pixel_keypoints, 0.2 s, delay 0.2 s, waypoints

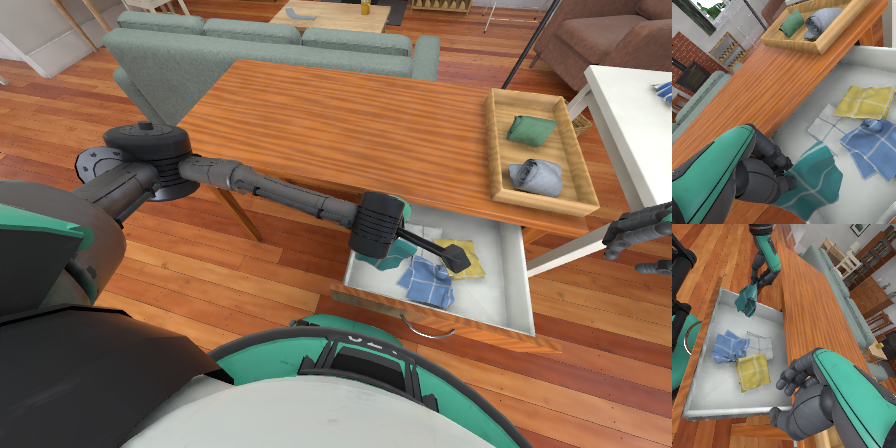R 454 53 344, 7 50 86, -72 -58 39, 23, tips 15 28 124, 21 66 126, 4 66 126, -12 66 121, -27 68 110. L 107 25 472, -1 50 87, -48 76 -44, 0, tips 15 -38 125, 22 -52 126, 4 -51 127, -13 -47 122, -28 -49 110. Base. Head 15 54. Camera 1277, -3 -49 -87

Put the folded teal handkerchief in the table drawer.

R886490502811565499773535504t500499500i500501500m500500500r500501501l499499500 L556506581543550563545539563t503474490i498516494m500509495r500500500l500500500 B500500500 E496501
